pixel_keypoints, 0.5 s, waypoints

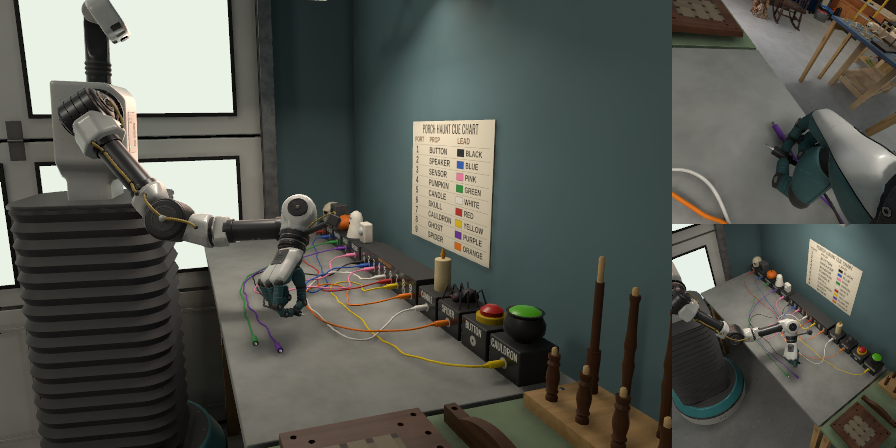R -85 185 1020, 21 98 5, -57 16 -80, 1, tips 17 35 106, 19 57 108, 7 45 62, -10 43 56, -22 42 51. Base. Camera 419, -2 -98 -19

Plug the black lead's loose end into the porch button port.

R440548499456631503451635507t501505498i501495497m500500500r500500500l500500500 B500500500
